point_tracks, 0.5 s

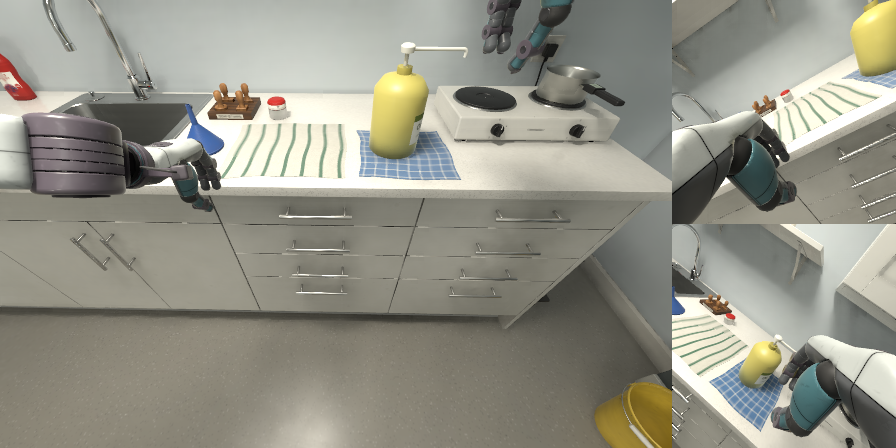R 257 -263 395, -3 56 83, -16 -82 55, 39, tips 21 28 153, 30 88 155, 6 88 154. L -265 -64 549, 6 50 86, 6 86 -51, 34, tips 22 -30 153, 30 -85 154, 6 -85 155. Base. Head 0 46. Camera 1317, 0 -69 -72
0: (567.7, -72.0, 0.296)
1: (517.6, 56.6, 0.378)
2: (496.7, 38.6, 0.411)
3: (0.021, 0.028, 0.153)
4: (0.030, 0.088, 0.155)
5: (0.006, 0.088, 0.154)
10: (173.8, 149.3, 0.445)
11: (204.9, 202.9, 0.535)
12: (209.7, 182.0, 0.562)
13: (0.022, -0.030, 0.153)
14: (0.030, -0.085, 0.154)
15: (0.006, -0.085, 0.155)
base: (0.000, 0.000, 0.000)
head: (0.001, 0.803)

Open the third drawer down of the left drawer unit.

0: (567.5, -71.9, 0.296)
1: (517.6, 56.7, 0.378)
2: (496.7, 38.7, 0.411)
5: (0.006, 0.089, 0.154)
10: (129.5, 190.1, 0.460)
11: (175.0, 233.7, 0.550)
12: (177.1, 212.4, 0.577)
14: (0.030, -0.085, 0.155)
15: (0.006, -0.086, 0.155)
head: (0.003, 0.802)
